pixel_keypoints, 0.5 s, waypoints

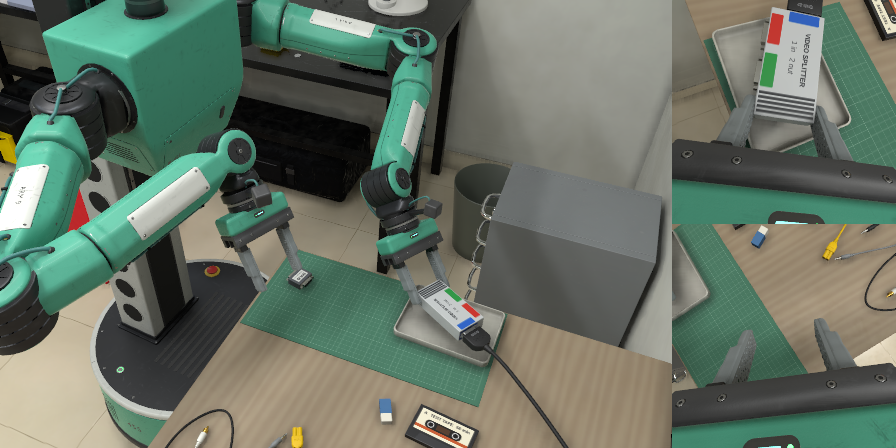R -94 80 1059, 36 90 26, -74 44 -51, 62. L 171 121 1200, 39 92 6, -82 37 -44, 57. Camera 932, 0 -75 -66

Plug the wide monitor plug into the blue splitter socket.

R412472500 L567511501579612502605589499
